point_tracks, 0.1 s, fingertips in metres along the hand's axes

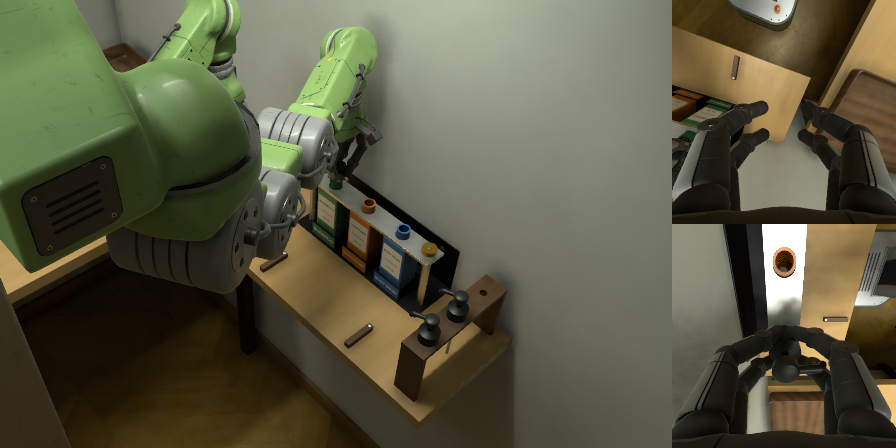R 4 -105 1386, -7 71 70, -70 47 -54, 3, tips 20 -6 144, 18 13 145, -18 15 145, -18 -12 146. L -212 -157 1362, -4 70 71, -88 -37 31, 36, tips 19 26 146, 18 -25 147, -18 -25 147, -18 25 146. Base. Camera 1089, 5 -71 -71
0: (341.9, 115.9, 1.302)
1: (341.3, 164.6, 1.393)
2: (332.6, 169.9, 1.380)
3 thumb: (0.020, -0.006, 0.144)
4 index: (0.018, 0.013, 0.145)
5 middle: (-0.018, 0.015, 0.145)
6 ring: (-0.018, -0.012, 0.146)
10: (216.6, 84.5, 1.277)
11: (208.8, 133.6, 1.371)
12: (233.5, 143.6, 1.354)
13 thumb: (0.019, 0.026, 0.146)
14 index: (0.018, -0.025, 0.147)
15 middle: (-0.018, -0.025, 0.147)
16 ring: (-0.018, 0.025, 0.146)
base: (0.000, 0.000, 0.000)

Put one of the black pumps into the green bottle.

0: (341.6, 119.4, 1.307)
1: (340.6, 168.1, 1.397)
2: (333.2, 172.6, 1.386)
3 thumb: (0.018, 0.005, 0.138)
4 index: (0.018, -0.008, 0.135)
5 middle: (-0.018, -0.007, 0.135)
6 ring: (-0.018, 0.012, 0.133)
10: (216.5, 84.5, 1.277)
11: (208.7, 133.6, 1.371)
12: (233.6, 143.6, 1.354)
13 thumb: (0.019, 0.027, 0.146)
14 index: (0.018, -0.026, 0.147)
15 middle: (-0.018, -0.026, 0.147)
16 ring: (-0.018, 0.025, 0.147)
